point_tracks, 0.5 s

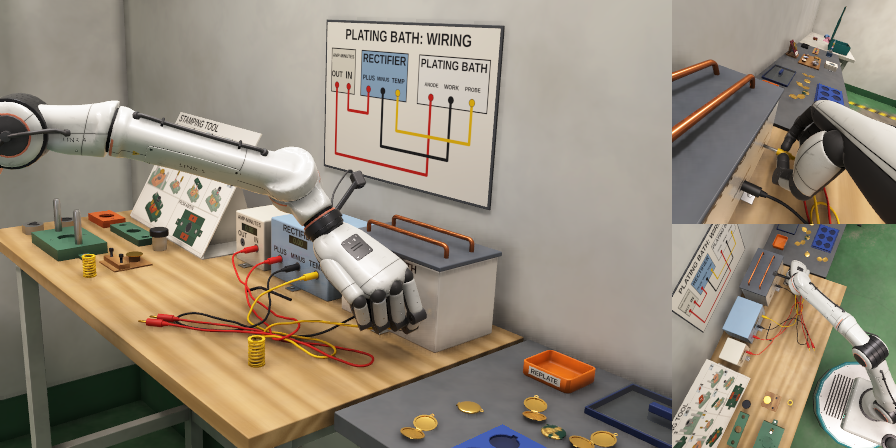R 95 169 1245, 25 85 47, 63 23 -74, 0, tips 25 53 154, 26 79 156, 9 65 89, -15 62 79, -32 59 72. Base. Camera 1323, 2 -96 -26
0: (377.5, 266.8, 1.189)
1: (390.0, 326.2, 1.252)
2: (398.6, 330.3, 1.238)
3: (0.025, 0.053, 0.154)
4: (0.026, 0.079, 0.156)
5: (0.009, 0.065, 0.089)
6: (-0.015, 0.062, 0.079)
7: (-0.032, 0.059, 0.072)
base: (0.000, 0.000, 0.000)

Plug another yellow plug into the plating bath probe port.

0: (379.0, 266.2, 1.191)
1: (391.4, 325.4, 1.255)
2: (400.2, 329.5, 1.240)
3: (0.027, 0.063, 0.149)
4: (0.028, 0.069, 0.151)
6: (-0.014, 0.062, 0.078)
7: (-0.031, 0.060, 0.071)
